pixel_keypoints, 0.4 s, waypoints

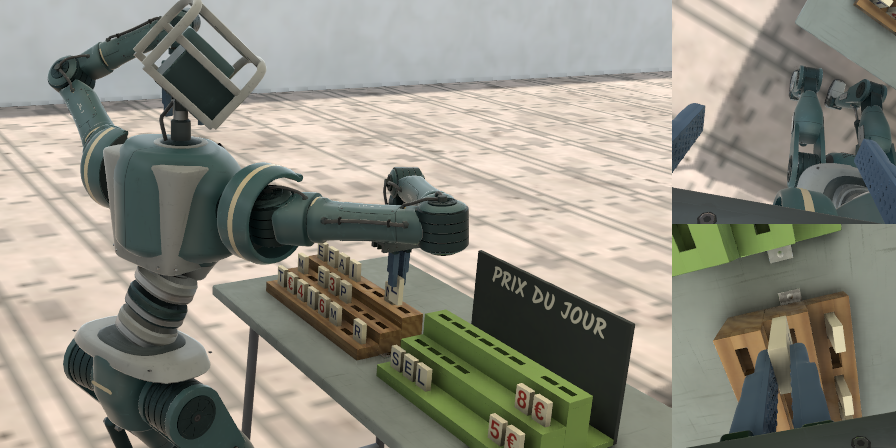R 126 115 1874, -6 95 32, -86 11 -50, 11. L -345 -248 2074, -4 95 31, 75 24 -62, 110. Base. Camera 846, 4 -95 -31

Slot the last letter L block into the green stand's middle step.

R609537432608624432599626435 L349258500 B500500500
